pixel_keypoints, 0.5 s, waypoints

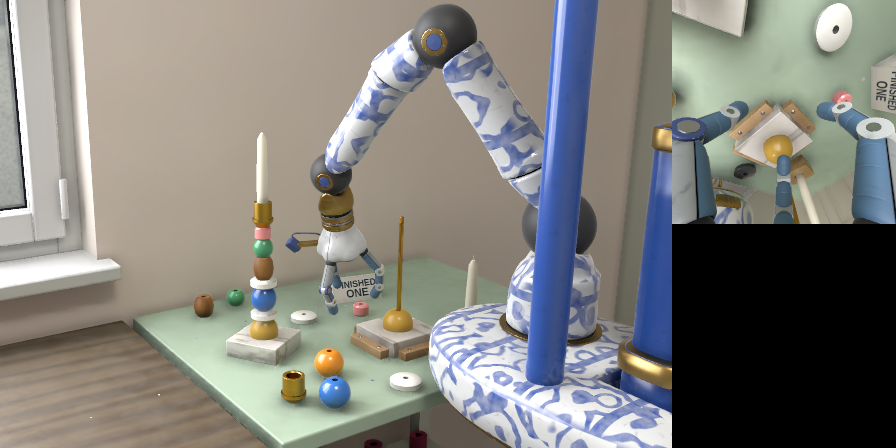R 24 132 1516, 13 88 46, 55 -45 70, 83, tips 0 -52 147, 42 24 146, -42 24 146. Base. Camera 613, 1 -97 -26

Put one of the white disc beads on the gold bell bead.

R470501558456597547488575544t500503500i499500500m500500500 B500500500
